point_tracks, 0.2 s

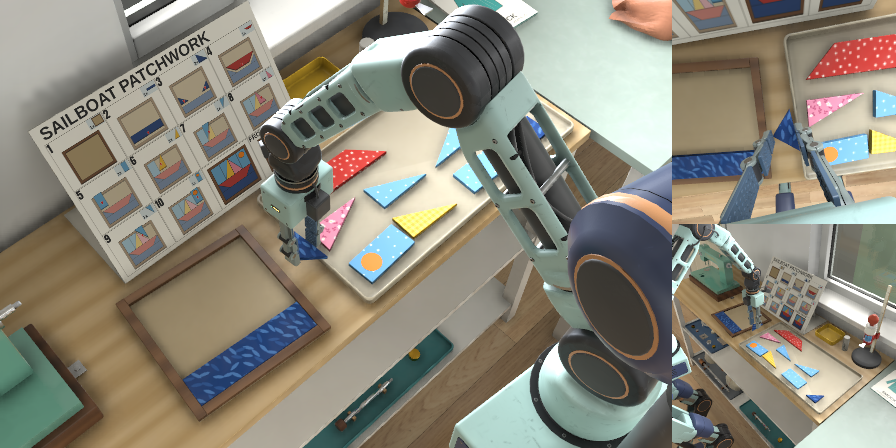R -54 33 1311, 1 56 83, 66 -63 42, 36. Base. Camera 1177, -1 -56 -83
0: (297.8, 200.1, 1.211)
1: (289.7, 254.5, 1.299)
2: (313.1, 232.3, 1.323)
base: (0.000, 0.000, 0.000)

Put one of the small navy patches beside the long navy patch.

0: (264.9, 228.8, 1.188)
1: (261.9, 282.6, 1.275)
2: (279.7, 259.2, 1.299)
